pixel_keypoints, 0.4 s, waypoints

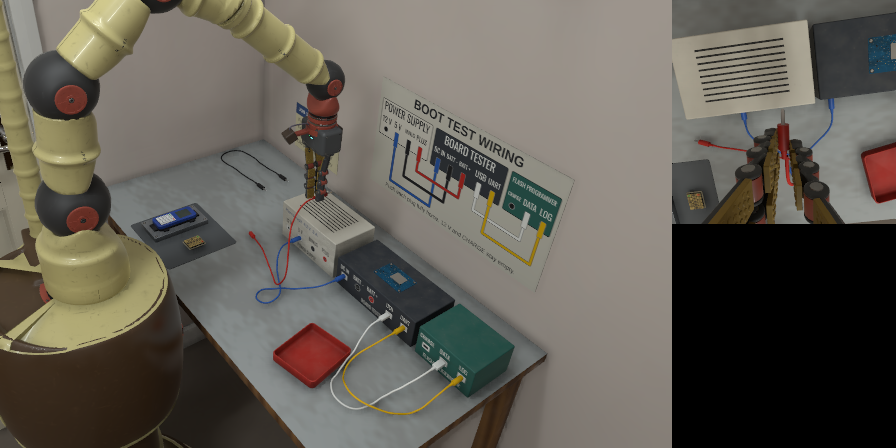R -43 -76 1485, -8 80 60, 56 53 -64, 10. Base. Camera 1065, 8 -80 -59

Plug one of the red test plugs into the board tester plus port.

R503480474496540472502548477 B500500500
